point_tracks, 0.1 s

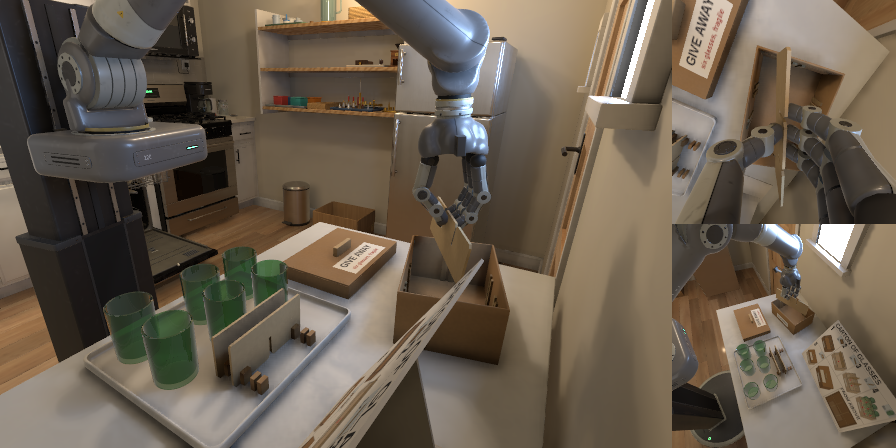R 208 -18 668, 7 92 38, 99 -4 -9, 0, tips 0 -12 176, 30 9 178, 0 9 178, -30 10 178. Base. Camera 421, 1 -93 -36
0: (450.7, 147.9, 0.623)
1: (442.2, 213.2, 0.669)
2: (453.3, 212.7, 0.668)
3: (0.000, -0.012, 0.176)
4: (0.030, 0.009, 0.178)
5: (0.000, 0.009, 0.178)
6: (-0.030, 0.010, 0.178)
base: (0.000, 0.000, 0.000)

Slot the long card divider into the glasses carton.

0: (456.6, 146.7, 0.617)
1: (447.2, 212.1, 0.666)
2: (458.9, 212.0, 0.662)
3: (0.000, 0.009, 0.166)
4: (0.030, -0.002, 0.174)
5: (0.000, -0.002, 0.174)
6: (-0.030, 0.000, 0.174)
